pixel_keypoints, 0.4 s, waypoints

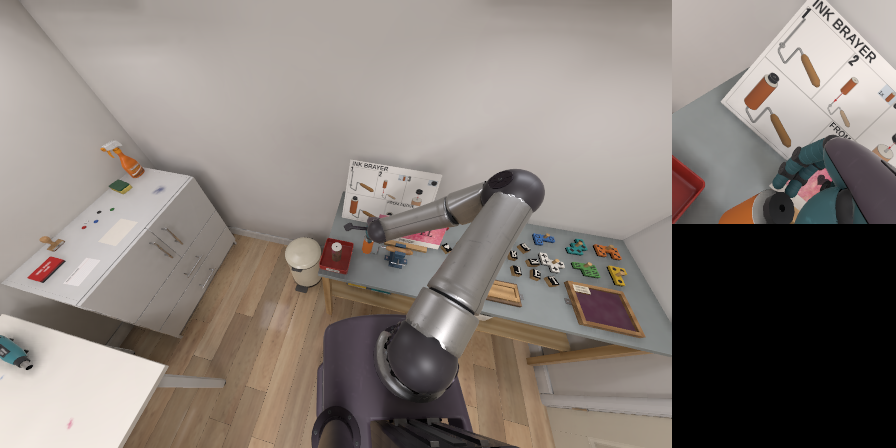R 142 49 954, 1 58 81, 15 -80 58, 34, tips 15 23 125, 24 71 125, 6 71 125, -10 40 66, -21 39 59. Camera 960, 0 -58 -81

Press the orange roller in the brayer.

R537490499538522504528511494t500500500i500500500m500500500r500500500l500500500
